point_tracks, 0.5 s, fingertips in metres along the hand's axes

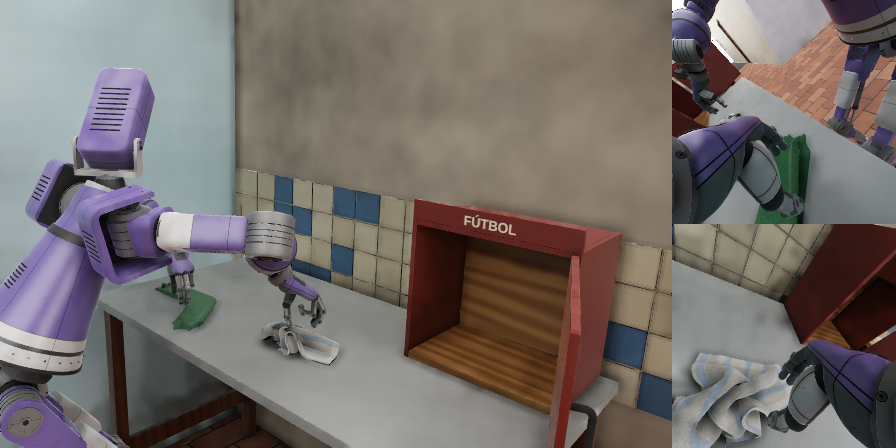R -90 258 1490, -4 97 23, 98 -1 20, 47, tips 15 15 125, 23 78 125, 6 78 125, -10 40 66. L -474 212 1707, -3 96 27, -55 -25 80, 69, tips 15 -5 124, 24 -89 125, 6 -89 125, -10 -40 66. Base. Camera 695, 3 -97 -23
0: (302.2, 277.6, 1.462)
1: (288.3, 321.3, 1.483)
2: (313.6, 320.3, 1.496)
3 thumb: (0.015, 0.015, 0.125)
4 index: (0.023, 0.078, 0.125)
5 middle: (0.006, 0.078, 0.125)
6 ring: (-0.010, 0.040, 0.066)
10: (176.1, 255.8, 1.674)
11: (173.2, 288.4, 1.743)
12: (182.9, 298.6, 1.672)
13 thumb: (0.015, -0.005, 0.124)
14 index: (0.024, -0.089, 0.125)
15 middle: (0.006, -0.089, 0.125)
16 ring: (-0.010, -0.040, 0.066)
base: (0.000, 0.000, 0.000)

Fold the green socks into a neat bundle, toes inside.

0: (329.5, 286.4, 1.432)
1: (314.3, 330.5, 1.455)
2: (340.1, 330.1, 1.465)
5 middle: (0.006, 0.077, 0.125)
6 ring: (-0.010, 0.041, 0.066)
10: (180.3, 269.2, 1.608)
11: (183.2, 301.4, 1.685)
12: (180.4, 314.6, 1.601)
13 thumb: (0.015, -0.004, 0.124)
14 index: (0.023, -0.088, 0.125)
